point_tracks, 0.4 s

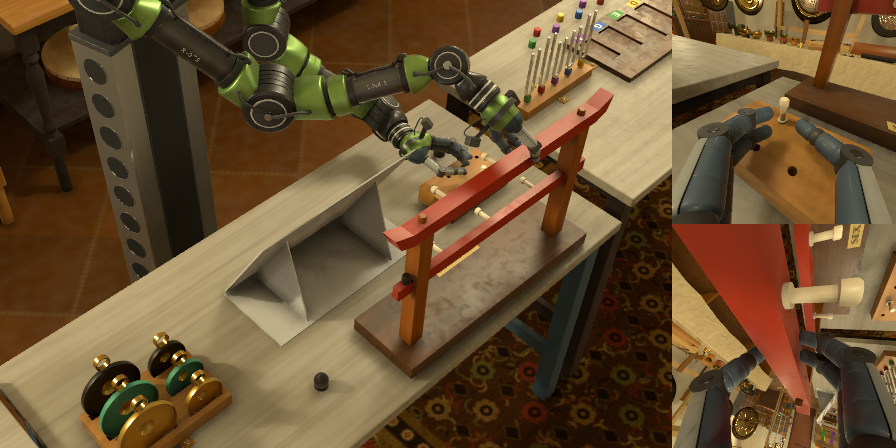R 366 -137 1818, 53 59 61, -51 -34 79, 31, tips 0 -25 145, 12 23 146, -12 23 146. L 297 -140 2216, 93 37 -3, -29 69 -66, 24, tips 0 21 145, 12 -20 147, -12 -20 147. Base. Camera 1587, 1 -69 -72
0: (497.6, 111.2, 1.745)
1: (533.3, 156.1, 1.798)
2: (515.5, 148.5, 1.838)
3: (0.000, -0.025, 0.145)
4: (0.012, 0.023, 0.146)
5: (-0.012, 0.023, 0.146)
10: (413.7, 144.8, 2.219)
11: (459.4, 169.5, 2.201)
12: (463.2, 157.3, 2.230)
13: (0.000, 0.021, 0.145)
14: (0.012, -0.020, 0.147)
15: (-0.012, -0.020, 0.147)
base: (0.000, 0.000, 0.000)

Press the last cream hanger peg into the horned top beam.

0: (497.4, 111.1, 1.746)
1: (530.8, 155.1, 1.803)
2: (518.0, 149.6, 1.833)
3: (0.000, -0.005, 0.138)
4: (0.012, 0.007, 0.141)
5: (-0.012, 0.010, 0.141)
10: (426.1, 149.7, 2.219)
11: (471.8, 174.4, 2.201)
12: (475.5, 162.1, 2.230)
13: (0.000, 0.022, 0.145)
